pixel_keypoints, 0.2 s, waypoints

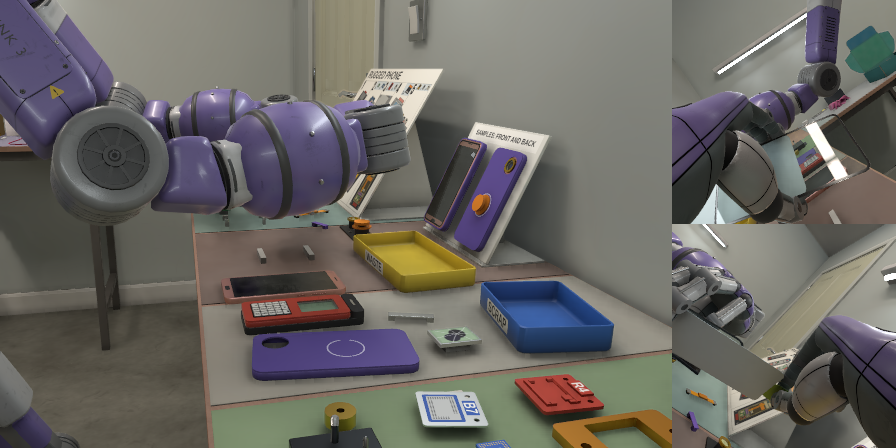R 19 -99 899, 3 44 90, -18 -88 44, 0, tips 16 43 123, 17 52 124, 6 45 63, -11 43 55. L -108 -67 898, 1 89 -46, -3 46 89, 52, tips 15 -14 124, 23 -85 125, 7 -78 124, -10 -43 56. Base. Camera 268, 1 -97 -25

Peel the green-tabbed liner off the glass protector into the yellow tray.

R531322501531405501529388501t502521489i504480490m500499500r500500500 L413341500411451493407422508t501491499i500507500m500502500r500500500 B500500500
